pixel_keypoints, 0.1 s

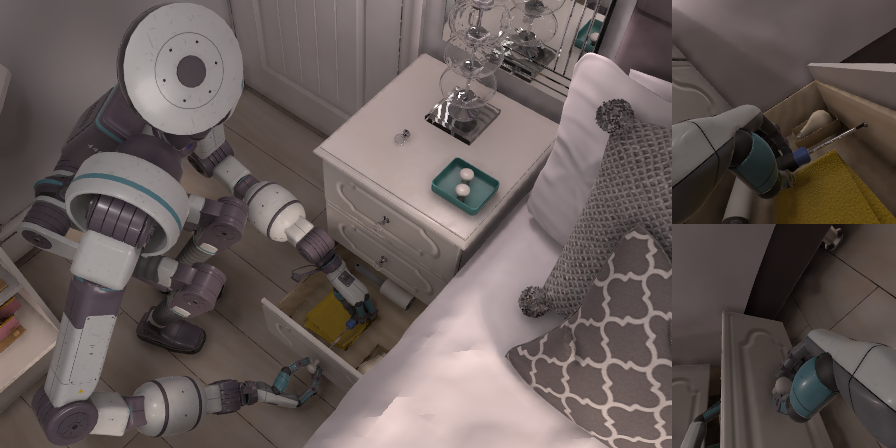R -73 407 1960, 65 -63 42, 62 76 19, 21, tips 22 36 152, 34 78 155, 9 78 154. L 65 263 2036, 23 68 69, -75 -33 57, 25, tips 21 -34 153, 33 -78 154, 9 -80 154. Base. Camera 2018, -3 -57 -82

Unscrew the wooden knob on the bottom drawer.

R444761500470709503476719497t503533488i497479493m499482492 L512595500516630498525636502t503461485i498517494m499518492 B500500500
